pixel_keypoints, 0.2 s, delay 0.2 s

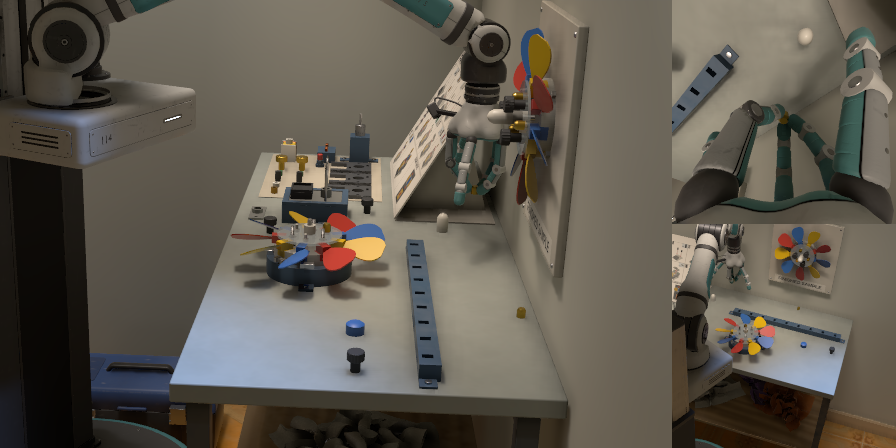R 244 -68 1854, -3 95 31, 100 6 -7, 8, tips 0 -12 147, 96 -31 142, 7 10 147, -7 10 146, -92 -30 143. Camera 614, 3 -95 -31

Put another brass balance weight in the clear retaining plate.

R646266485635369486646370486t500513493i497500501m493490493r506492495l503501502
